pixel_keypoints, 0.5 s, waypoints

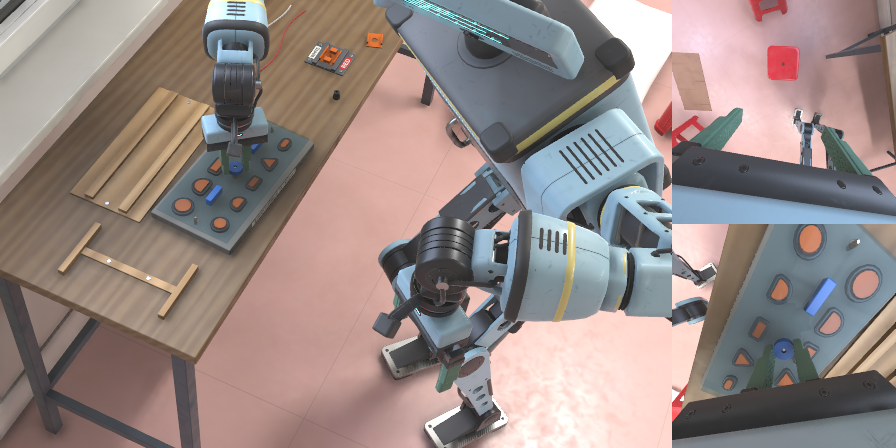R -188 -110 1870, -7 62 78, -96 18 -23, 26. L 116 166 1349, -7 62 78, -44 -72 53, 110. Base. Camera 1456, 7 -62 -78

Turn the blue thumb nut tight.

R398344500414406502383416499 B500500500
